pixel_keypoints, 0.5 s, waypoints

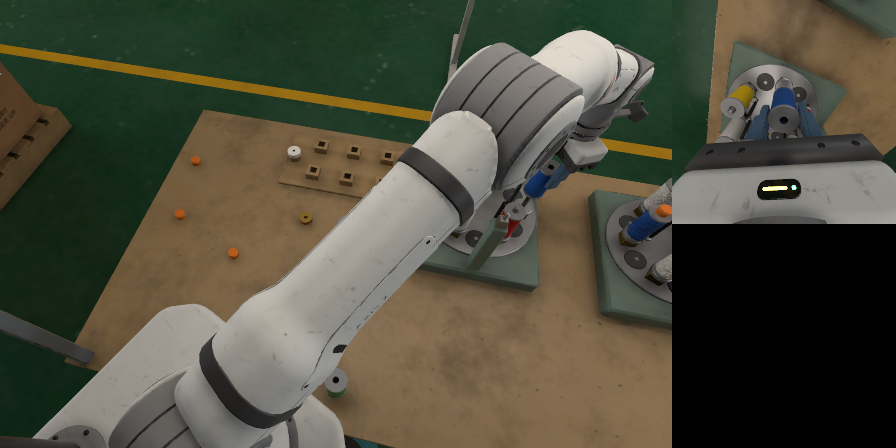R 403 -97 772, 0 51 86, 24 83 -50, 39. Base. Camera 1605, -1 -51 -86

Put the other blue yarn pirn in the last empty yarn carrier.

R725388564690432552703461560 B500500500
